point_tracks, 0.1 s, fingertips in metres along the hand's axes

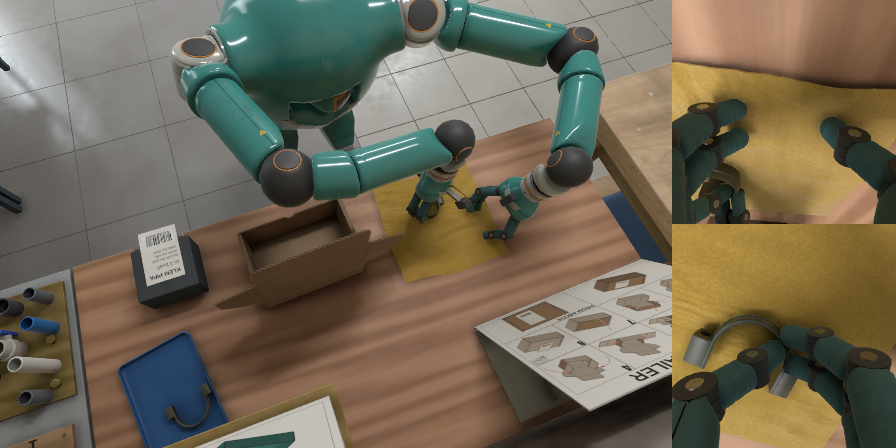R 196 -28 912, -5 51 86, -71 59 -39, 0, tips 0 -7 145, 12 5 146, -12 6 146. L 331 -9 914, -35 39 85, 32 90 -28, 50, tips 0 34 146, 12 -33 147, -12 -33 146. Base. Camera 1646, 1 -36 -93
0: (435.8, 178.6, 0.809)
1: (424.5, 208.1, 0.916)
2: (419.0, 213.2, 0.909)
3 thumb: (0.000, -0.007, 0.145)
4 index: (0.012, 0.005, 0.146)
5 middle: (-0.012, 0.006, 0.146)
10: (520.5, 195.4, 0.812)
11: (488.0, 233.4, 0.904)
12: (474.7, 205.4, 0.924)
13 thumb: (0.000, 0.034, 0.146)
14 index: (0.012, -0.033, 0.147)
15 middle: (-0.012, -0.033, 0.146)
base: (0.000, 0.000, 0.000)

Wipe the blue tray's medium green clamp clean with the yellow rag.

0: (443.3, 183.0, 0.816)
1: (431.5, 211.9, 0.923)
2: (426.1, 217.0, 0.915)
3 thumb: (0.000, 0.011, 0.135)
4 index: (0.012, -0.011, 0.138)
5 middle: (-0.012, -0.008, 0.139)
10: (517.5, 197.5, 0.822)
11: (485.5, 234.3, 0.915)
12: (472.7, 207.2, 0.934)
13 thumb: (0.000, 0.034, 0.145)
14 index: (0.012, -0.032, 0.148)
